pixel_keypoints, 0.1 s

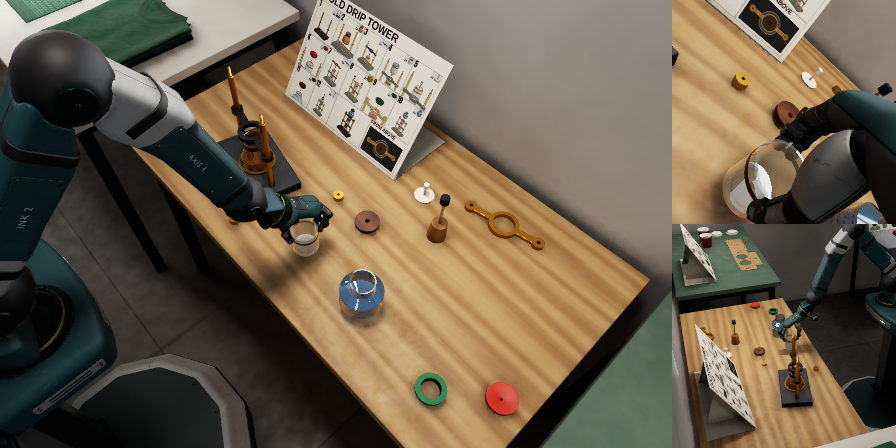R -67 16 1058, 0 57 82, 84 -45 31, 51, tips 16 14 125, 24 80 125, 6 80 125. Base. Camera 966, 0 -57 -82

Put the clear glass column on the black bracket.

R457432468450498472473478469t501515498i499492499m500491498
